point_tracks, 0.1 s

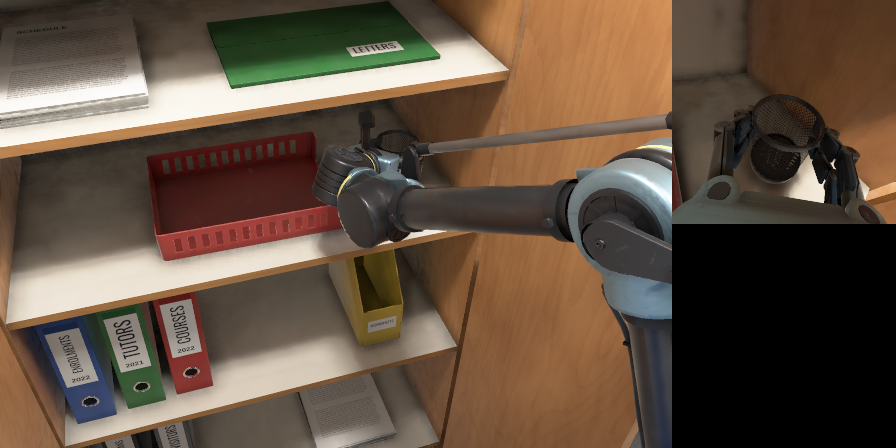R 116 -133 1262, 43 -23 87, 88 30 -36, 79. Camera 1638, 0 -77 -64
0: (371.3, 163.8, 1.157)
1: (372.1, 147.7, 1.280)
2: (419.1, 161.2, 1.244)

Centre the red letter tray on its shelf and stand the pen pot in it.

0: (367.0, 161.7, 1.154)
1: (360.2, 145.7, 1.275)
2: (405.3, 153.9, 1.253)
